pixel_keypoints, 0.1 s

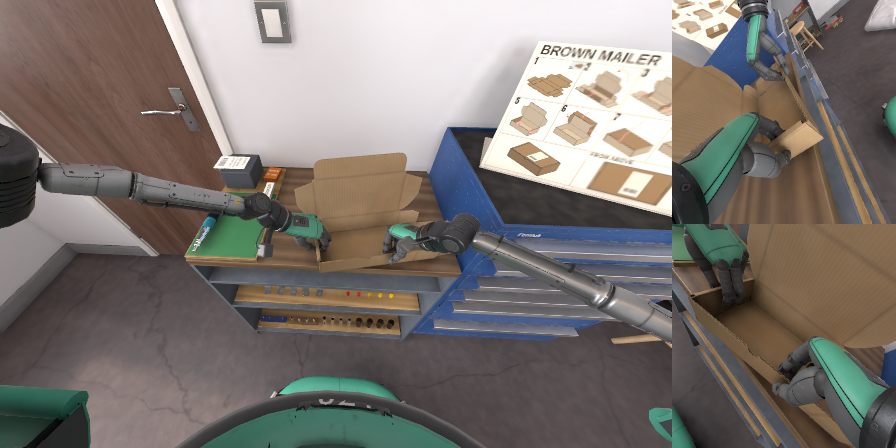R 147 88 618, -18 72 67, -38 -68 63, 3, tips 16 34 125, 21 53 126, 5 50 123, -12 47 120, -28 51 109. L -64 71 641, 6 59 80, -98 18 -6, 3, tips 16 -49 121, 23 -67 125, 7 -67 125, -10 -42 54, -22 -41 51. Base. Head 3 45. Camera 1349, 0 -65 -76

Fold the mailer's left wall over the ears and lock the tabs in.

R566495478552551473546535488t500493499i500511500m500510502r500514501l500513500 L466495510471535508476533507t504475484i498516495m499518492r500500502l500500500 B500500500
